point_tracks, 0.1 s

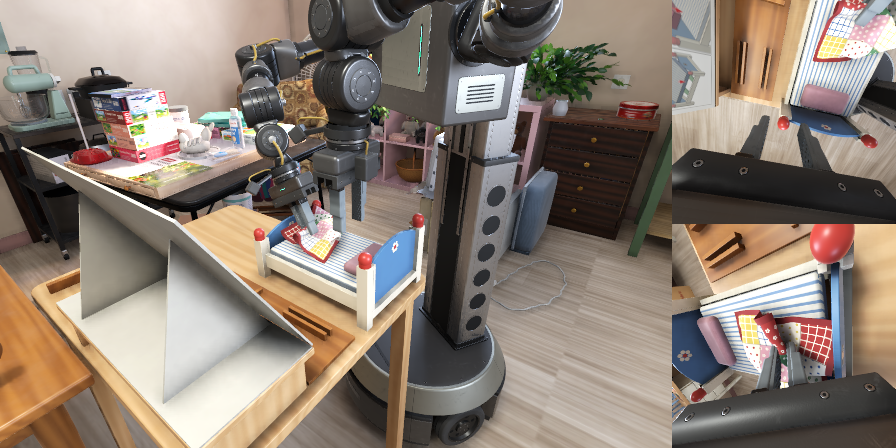R -59 13 844, 39 91 13, -67 18 72, 10. L 21 -9 612, 3 89 46, 63 -37 68, 40. Base. Camera 491, -3 -89 -46
0: (287.2, 179.3, 0.828)
1: (313.0, 227.4, 0.833)
2: (304.8, 229.7, 0.854)
10: (346.6, 145.3, 0.557)
11: (358.7, 211.0, 0.632)
12: (336.4, 224.5, 0.591)
base: (0.000, 0.000, 0.000)

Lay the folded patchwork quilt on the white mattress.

0: (286.9, 176.4, 0.824)
1: (315.6, 224.0, 0.823)
2: (301.9, 227.8, 0.858)
10: (346.5, 145.2, 0.557)
11: (358.7, 210.9, 0.632)
12: (336.4, 224.4, 0.591)
base: (0.000, 0.000, -0.001)
